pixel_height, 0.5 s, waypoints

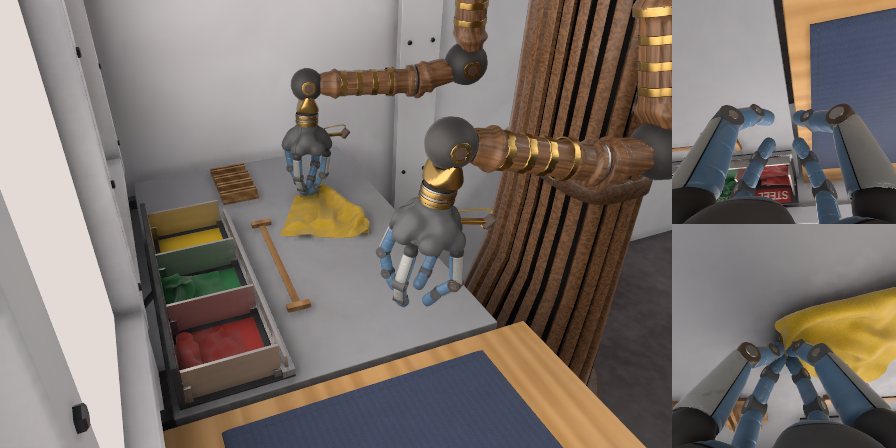R -95 767 1382, -4 100 -8, -40 -9 -91, 8, tips 0 -12 180, 14 2 181, 1 15 181, -9 -1 179. L 123 655 799, -17 99 -4, 83 12 -55, 45, tips 0 32 179, 32 0 179, 0 -32 179, -32 0 179. Base. Camera 794, -1 54 84, 100 2 0

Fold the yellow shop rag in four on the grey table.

R304184036469500497492t500515491i475498485m499478487r518500489 L373261130500509495501i500500500m500500500r500500500 B500500500
